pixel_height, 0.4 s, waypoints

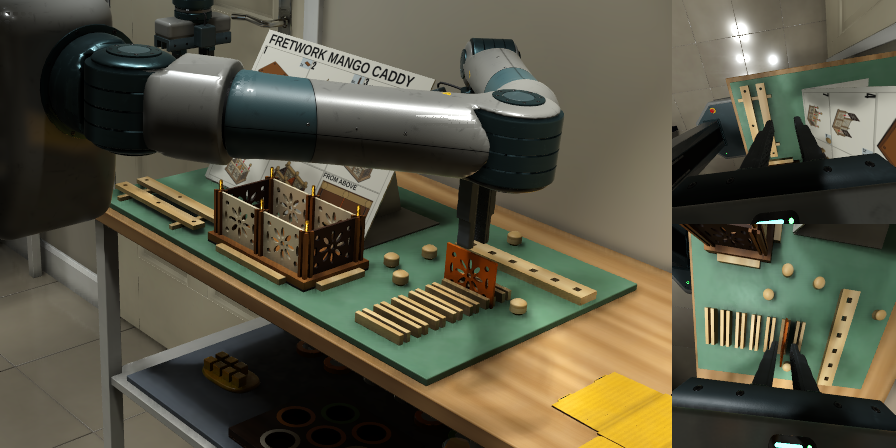R 231 636 1513, 0 100 0, 74 0 67, 23. L -225 581 1901, 0 100 0, 74 0 67, 38. Camera 747, 2 38 92, 100 -5 0

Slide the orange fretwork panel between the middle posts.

R470257076499500501500 L192110166
